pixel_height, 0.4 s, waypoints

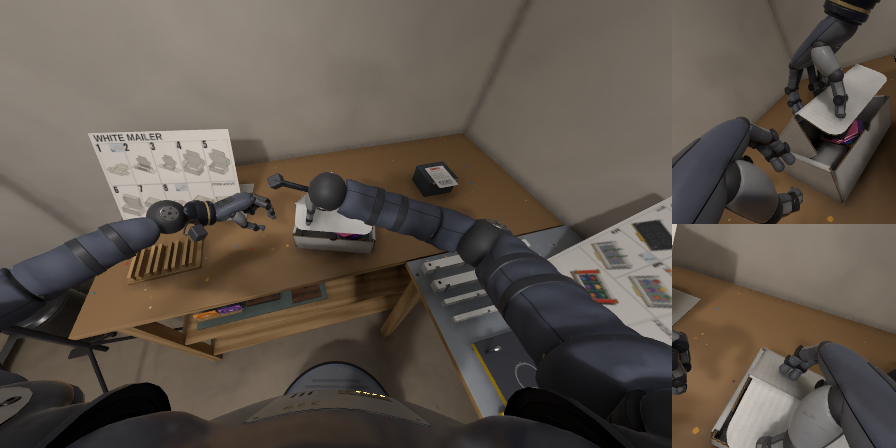R -70 474 427, -25 96 7, 9 -5 100, 73, tips 15 2 124, 24 91 125, 6 91 126, -10 40 66, -21 39 60. L -198 492 397, 49 87 12, -56 41 -72, 26, tips 15 -26 124, 24 -67 125, 6 -67 125, -10 -40 66, -21 -39 59. Base. Head 1 52. Camera 631, 0 79 62, 100 0 0

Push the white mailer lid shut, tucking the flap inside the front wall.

R310208156499500500498t500500500i500500500m499496499r500500500l501500499 L271221131523543508501t500500500i500499500m500500500r500500500l500500500 B500500500
